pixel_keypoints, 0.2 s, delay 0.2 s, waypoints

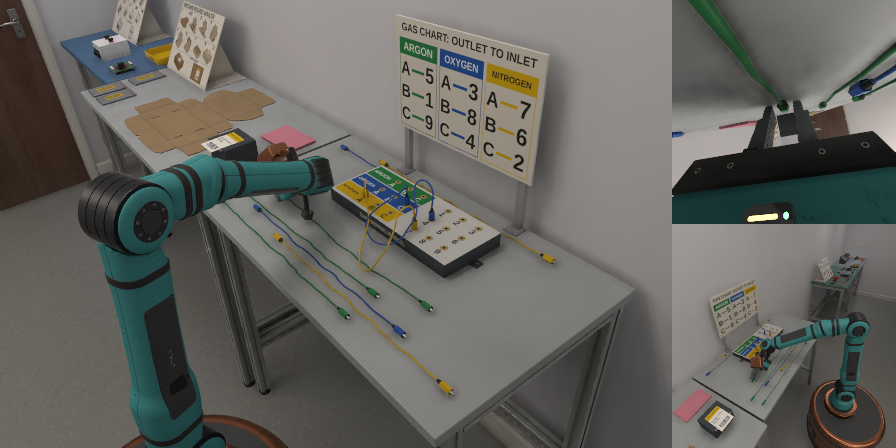R -148 -91 1577, -43 12 89, -81 39 -44, 26. Base. Camera 1717, -8 -81 -57

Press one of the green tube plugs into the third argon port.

R462440500450450497444454505 B500500500
